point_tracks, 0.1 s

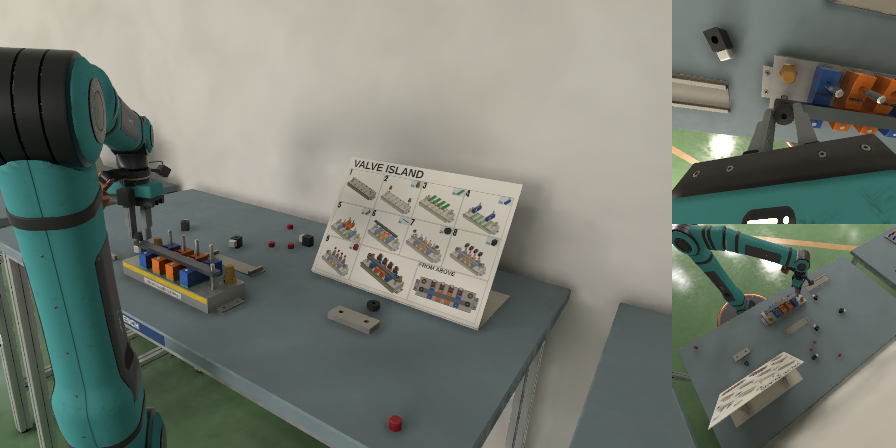R -452 22 1089, -4 95 31, 97 11 -22, 26. Camera 469, 4 -95 -31
0: (134.0, 181.5, 1.052)
1: (130.2, 231.3, 1.094)
2: (147.8, 233.5, 1.083)

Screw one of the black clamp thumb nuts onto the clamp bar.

0: (134.0, 181.8, 1.053)
1: (136.3, 230.7, 1.102)
2: (141.4, 234.7, 1.077)
